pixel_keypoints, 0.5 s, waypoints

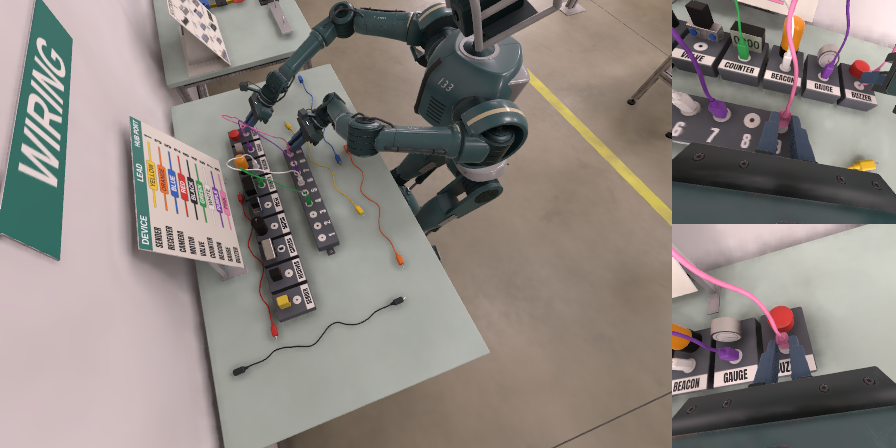R -332 -363 1204, -64 57 52, -34 -82 46, 15. L -156 -275 1143, -72 54 44, -34 -82 46, 15. Base. Camera 1740, -5 -47 -88

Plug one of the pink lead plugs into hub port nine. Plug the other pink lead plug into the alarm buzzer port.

R428324516413362519412357513 L478356517455387514457392520 B500500500
